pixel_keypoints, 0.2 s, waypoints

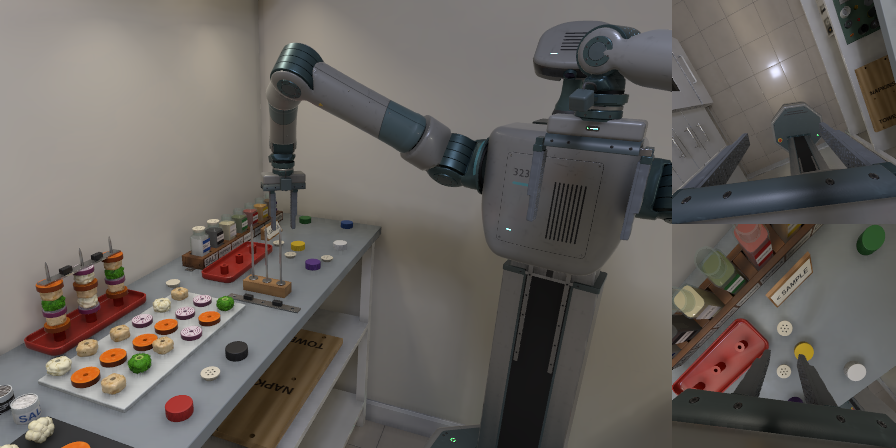R -164 4 1451, -3 94 33, 95 -8 32, 49. L 391 -4 757, -2 95 33, -80 -21 56, 128. Base. Camera 563, 2 -95 -32

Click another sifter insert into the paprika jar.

R453467477442525477465521477 L752385500691482500790510500 B500500500
